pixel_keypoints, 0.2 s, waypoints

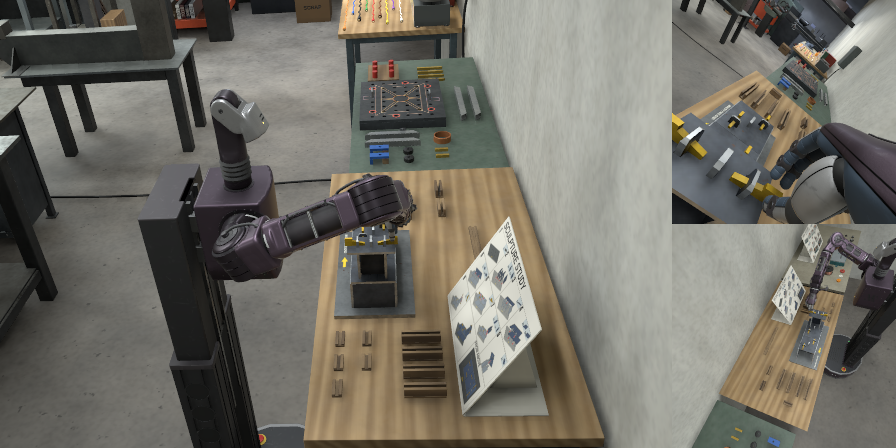R 144 24 1741, 5 76 65, 10 -65 76, 14, tips 13 26 104, 20 53 105, 5 52 106, -8 33 54, -18 33 50. Base. Camera 1246, -7 -83 -56

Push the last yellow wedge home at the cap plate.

R551451478551516477551499481t499499500i500501500m500501500r499500501l500500500 B500500500
